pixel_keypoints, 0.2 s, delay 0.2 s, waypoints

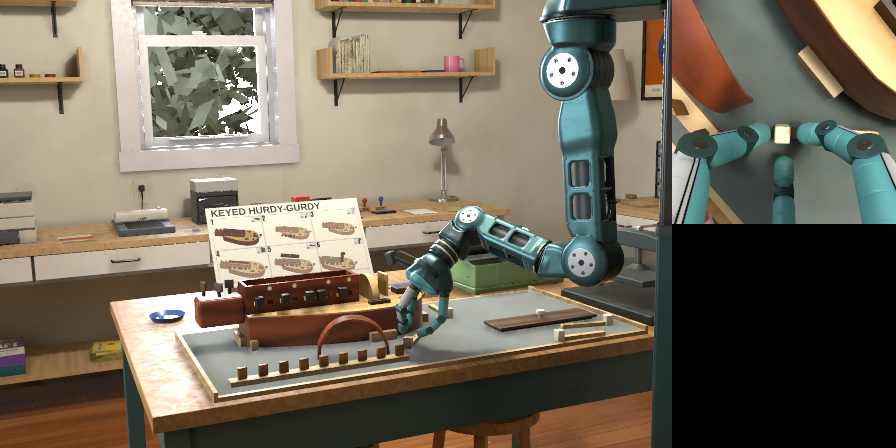R 157 211 1609, -31 91 28, 73 3 68, 28, tips 0 -23 153, 19 11 152, -19 11 152. Base. Camera 503, -3 -99 -14

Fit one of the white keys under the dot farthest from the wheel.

R603579493568651495579642504t500501500i499499500m500500500 B500500500
